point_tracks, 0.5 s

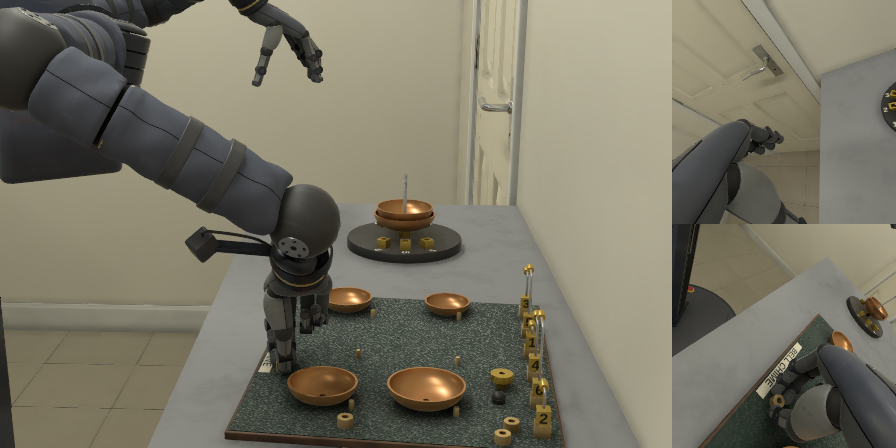R -59 155 1110, 0 96 29, -12 -28 95, 8, tips 16 36 124, 24 60 126, 6 58 125, -10 40 62, -21 39 56. L -86 -260 1723, 0 96 28, -88 13 -45, 96, tips 15 12 123, 21 -106 124, 4 -106 125, -13 -107 122, -28 -104 102. Base. Camera 491, 0 -96 -29
0: (281.4, 258.7, 1.076)
1: (283.9, 363.2, 1.097)
2: (282.2, 353.0, 1.124)
3: (0.016, 0.036, 0.124)
4: (0.024, 0.060, 0.126)
5: (0.006, 0.058, 0.125)
6: (-0.010, 0.040, 0.062)
7: (-0.021, 0.039, 0.056)
10: (286.0, 7.8, 1.689)
11: (256.7, 78.9, 1.697)
12: (315.9, 74.8, 1.749)
13: (0.015, 0.012, 0.123)
14: (0.021, -0.106, 0.124)
15: (0.004, -0.106, 0.125)
16: (-0.013, -0.107, 0.122)
17: (-0.028, -0.104, 0.102)
base: (0.000, 0.000, 0.000)

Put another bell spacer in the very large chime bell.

0: (286.6, 233.8, 1.085)
1: (288.6, 336.6, 1.109)
2: (287.5, 329.7, 1.129)
3: (0.016, 0.042, 0.122)
4: (0.023, 0.057, 0.125)
5: (0.006, 0.054, 0.124)
6: (-0.010, 0.041, 0.059)
7: (-0.021, 0.039, 0.054)
